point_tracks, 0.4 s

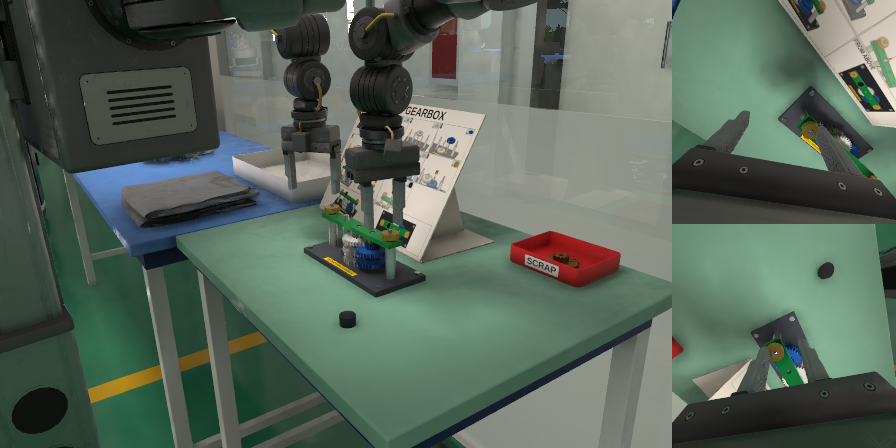R 78 -8 886, 5 94 34, -94 15 -30, 41. L -46 -79 1092, 5 94 34, 88 12 -46, 92. Base. Camera 1220, -5 -94 -33
0: (381.2, 146.1, 0.845)
1: (399.3, 215.2, 0.895)
2: (365.4, 220.8, 0.877)
10: (308.8, 125.1, 1.052)
11: (336.8, 186.7, 1.066)
12: (289.6, 181.9, 1.118)
base: (0.000, 0.000, 0.000)

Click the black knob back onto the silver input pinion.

0: (366.9, 158.5, 0.809)
1: (372.5, 226.6, 0.876)
2: (364.1, 240.0, 0.821)
10: (277.7, 115.9, 1.121)
11: (311.8, 171.2, 1.155)
12: (252.4, 172.6, 1.166)
